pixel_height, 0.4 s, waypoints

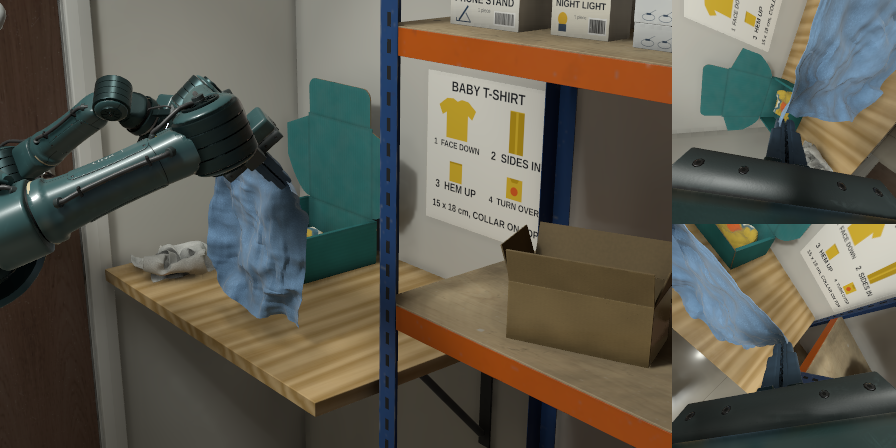R -94 443 1578, 55 71 44, 76 -65 9, 2. L -243 445 1764, 63 59 51, -39 81 -44, 2. Base. Camera 754, 0 31 95, 100 1 0

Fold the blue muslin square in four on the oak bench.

R270181309505508501498 L193155307502500498498
